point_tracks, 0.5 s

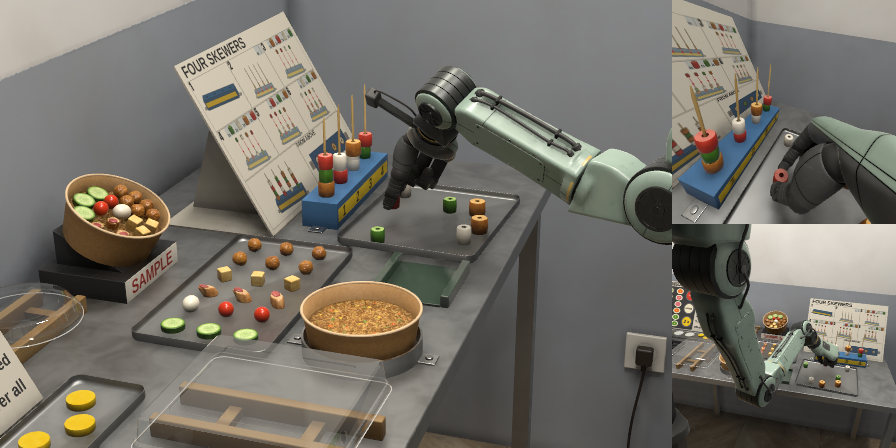R 93 -47 1763, -38 79 48, 34 -36 87, 6, tips 20 37 148, 21 73 150, 8 52 86, -13 48 77. Base. Camera 672, -2 -93 -38
0: (425.0, 130.5, 1.706)
1: (391.0, 196.4, 1.752)
2: (395.9, 190.8, 1.775)
3: (0.020, 0.037, 0.148)
4: (0.021, 0.073, 0.150)
5: (0.008, 0.052, 0.086)
6: (-0.013, 0.048, 0.077)
base: (0.000, 0.000, 0.000)

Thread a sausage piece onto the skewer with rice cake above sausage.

0: (409.3, 60.7, 1.696)
1: (376.3, 128.3, 1.745)
2: (380.2, 124.7, 1.762)
3: (0.021, 0.052, 0.144)
4: (0.023, 0.059, 0.145)
5: (0.008, 0.052, 0.079)
6: (-0.013, 0.049, 0.071)
